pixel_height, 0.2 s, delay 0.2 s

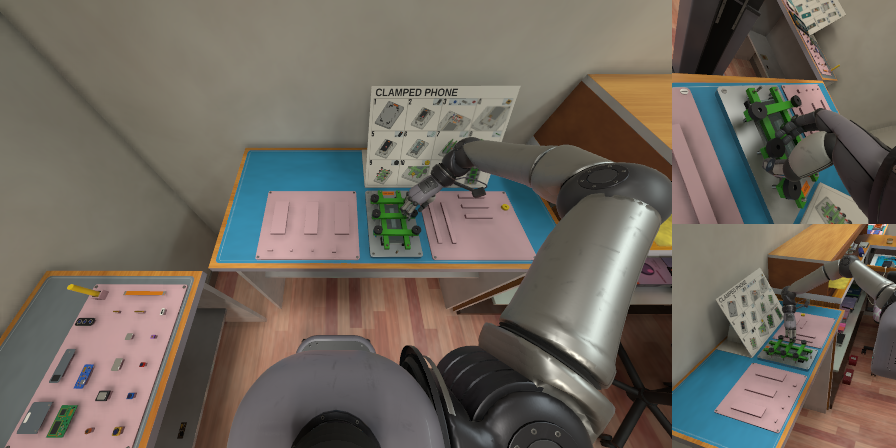R 228 544 368, 0 100 0, -92 0 -39, 30, tips 12 18 104, 20 60 105, 5 60 105, -9 34 55. Base. Head 0 59. Camera 602, 0 86 51, 100 0 0

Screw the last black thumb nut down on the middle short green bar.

R413211058499394500490t500505500i500496500m500494500r500500500 B500500500
